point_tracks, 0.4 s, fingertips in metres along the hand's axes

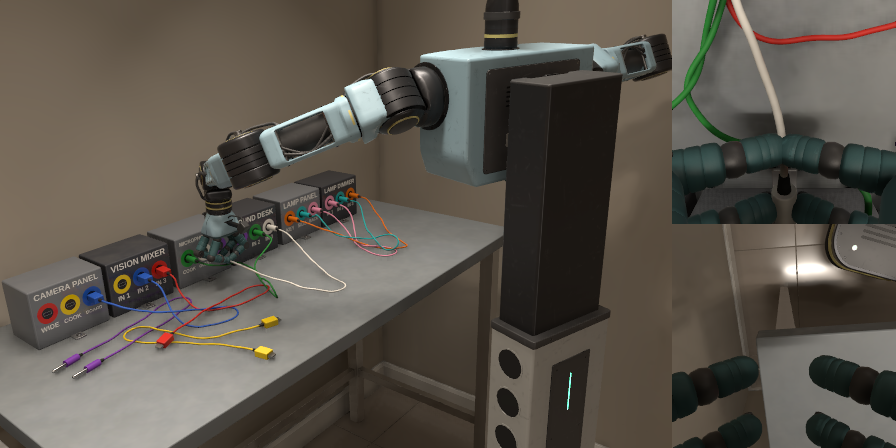R 488 -106 1749, 4 94 33, -69 26 -68, 24, tips 19 -20 109, 19 20 109, -19 20 109, -19 -20 109. L -263 96 1531, 2 94 35, -65 28 -71, 0, tips 19 4 107, 19 -6 107, -19 -10 106, -19 11 107. Base. Camera 641, -4 -94 -33
0: (519.3, 139.5, 1.710)
1: (520.9, 181.8, 1.764)
2: (512.6, 185.5, 1.734)
3 thumb: (0.019, -0.020, 0.109)
4 index: (0.019, 0.020, 0.109)
5 middle: (-0.019, 0.020, 0.109)
6 ring: (-0.019, -0.020, 0.109)
10: (218.8, 215.9, 1.489)
11: (219.7, 265.4, 1.524)
12: (226.3, 262.6, 1.538)
13 thumb: (0.019, 0.004, 0.107)
14 index: (0.019, -0.006, 0.107)
15 middle: (-0.019, -0.010, 0.106)
16 ring: (-0.019, 0.011, 0.107)
base: (0.000, 0.000, 0.000)

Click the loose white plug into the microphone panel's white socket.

0: (519.5, 139.5, 1.710)
1: (521.1, 181.8, 1.764)
2: (512.8, 185.5, 1.734)
10: (211.0, 213.7, 1.507)
11: (211.8, 262.6, 1.542)
12: (218.4, 259.9, 1.556)
13 thumb: (0.019, -0.010, 0.094)
14 index: (0.019, 0.014, 0.085)
15 middle: (-0.019, 0.010, 0.086)
16 ring: (-0.019, -0.009, 0.087)
